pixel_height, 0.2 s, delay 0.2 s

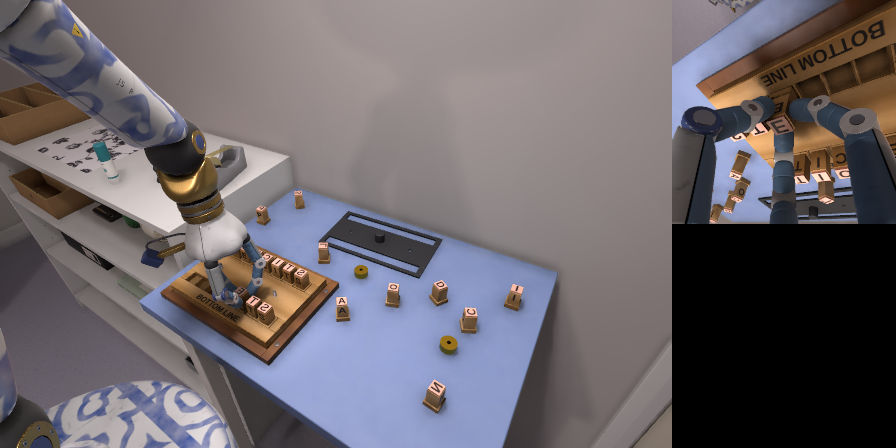R -183 449 431, 15 98 -10, 6 9 99, 16, tips 0 -17 146, 12 7 145, -15 8 147. Base. Camera 510, -3 60 80, 100 6 0

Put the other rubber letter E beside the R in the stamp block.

R240295053500500500485t500504498i498499499m505495497 B500500500
